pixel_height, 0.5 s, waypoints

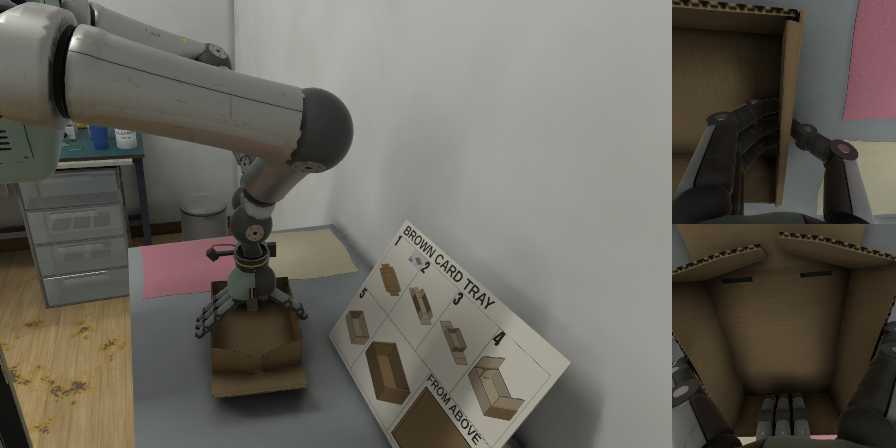R -122 627 756, 1 100 0, -97 1 -23, 126, tips 0 -103 124, 23 103 128, 0 103 128, -23 102 129. L -144 644 888, 1 100 0, -21 0 98, 4, tips 0 10 140, 23 -13 144, 0 -12 144, -23 -12 144. Base. Camera 670, 3 45 89, 100 -8 0

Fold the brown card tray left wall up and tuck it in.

R252325042500500500500t500501501i500500500m500500500r500500499 L251298013500500500496t500480490i500508497m500510496r500510496 B500500500
